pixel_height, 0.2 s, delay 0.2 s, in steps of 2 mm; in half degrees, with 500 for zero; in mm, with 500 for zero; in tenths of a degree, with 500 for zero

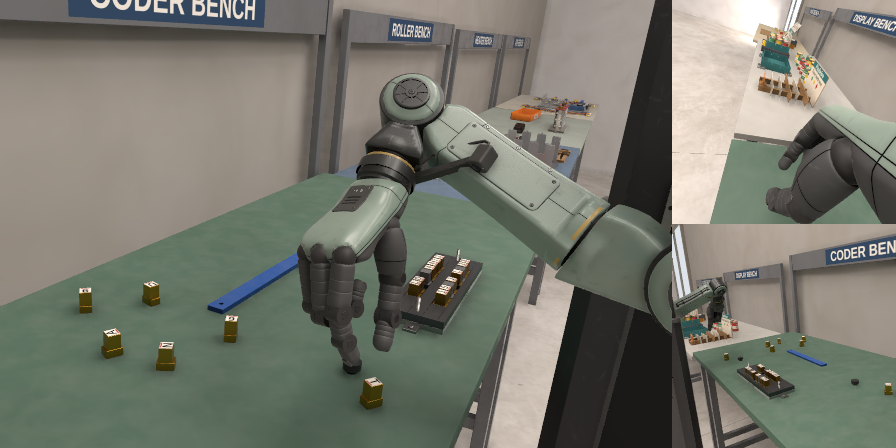R 58 300 560, 17 96 -23, -71 -5 -70, 15, tips 20 32 148, 21 80 150, 8 52 90, -13 48 79. Base. Camera 1323, 3 31 95, 100 -9 0

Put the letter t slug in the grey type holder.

R365340511500500500499t500501500i500500500m500500500r500501500 B500500388
